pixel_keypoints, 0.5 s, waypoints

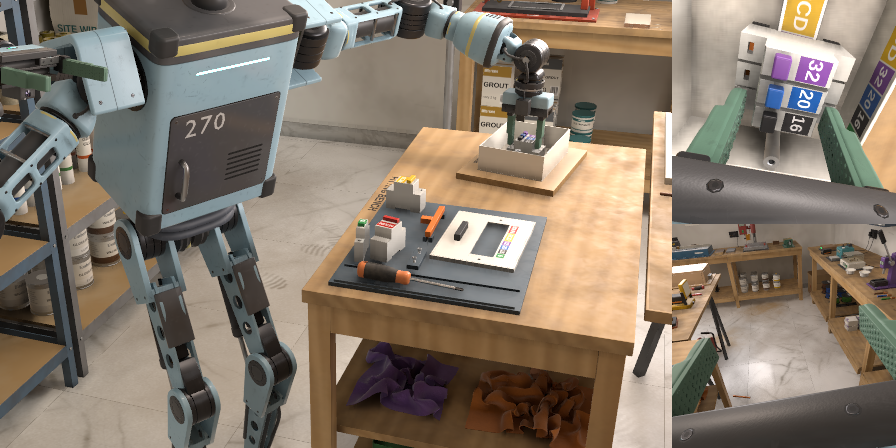R -369 -204 1250, 91 23 -35, -41 25 -88, 110. L 454 -199 2155, 1 91 42, 88 19 -44, 57. Base. Camera 1678, -1 -90 -43

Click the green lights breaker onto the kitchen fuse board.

R171259500 L680282474691360473661352477
